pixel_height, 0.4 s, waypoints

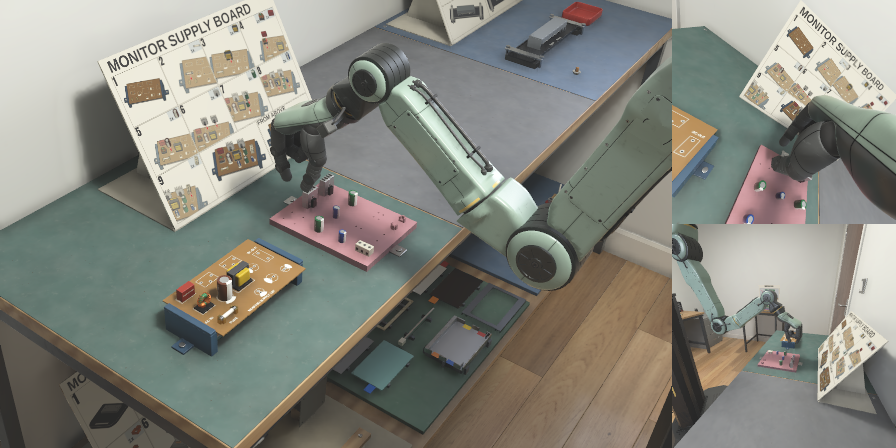R -21 768 1172, -2 100 1, -77 -3 63, 10, tips 19 36 149, 20 77 151, 8 52 90, -13 48 80. Camera 876, 3 59 81, 100 -6 0

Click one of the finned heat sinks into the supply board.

R311172077500503500501t500500500i500500500m499500500r500500500
